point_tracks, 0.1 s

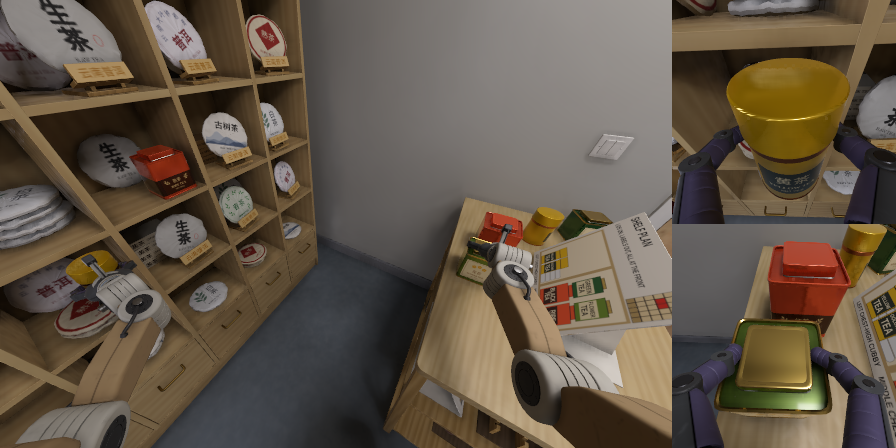R 506 86 740, 43 1 90, 86 32 -40, 68, tips 0 -51 146, 0 34 146. L -641 146 610, -82 -1 57, 49 -54 69, 75, tips 0 51 146, 0 -41 146. Base. Head 0 38. Camera 1496, 0 -79 -62
0: (496.4, 253.1, 0.631)
1: (473.4, 244.1, 0.758)
2: (503.6, 254.0, 0.722)
3: (0.000, -0.051, 0.146)
4: (0.000, 0.034, 0.146)
10: (111.0, 283.9, 0.542)
11: (120.0, 265.0, 0.643)
12: (77.5, 289.6, 0.578)
13: (0.000, 0.051, 0.146)
14: (0.000, -0.041, 0.146)
base: (0.000, 0.000, 0.000)
head: (0.001, 0.662)

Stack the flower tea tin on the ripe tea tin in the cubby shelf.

0: (495.8, 252.7, 0.631)
1: (471.5, 243.2, 0.759)
2: (504.7, 254.1, 0.720)
3: (0.000, -0.056, 0.146)
4: (0.000, 0.043, 0.146)
10: (110.9, 283.8, 0.542)
11: (117.0, 266.6, 0.638)
12: (81.2, 287.4, 0.583)
13: (0.000, 0.018, 0.142)
14: (0.000, 0.002, 0.132)
